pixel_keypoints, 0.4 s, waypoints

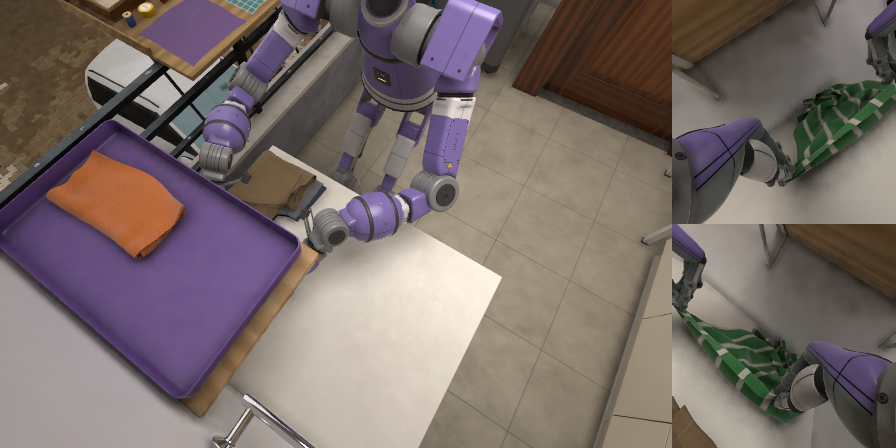R -336 36 955, -7 63 78, -33 72 -61, 0, tips 13 39 125, 20 52 126, 4 51 126, -12 47 122. L -133 158 899, -20 54 82, 69 -51 51, 0, tips 14 -45 125, 22 -49 125, 2 -49 127, -13 -47 122. Base. Camera 1739, -1 -40 -92

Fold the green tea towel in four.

R369475500t504522492i499486495m501494497 L452558500t503480492i498512495m502508496r500499500 B500510500
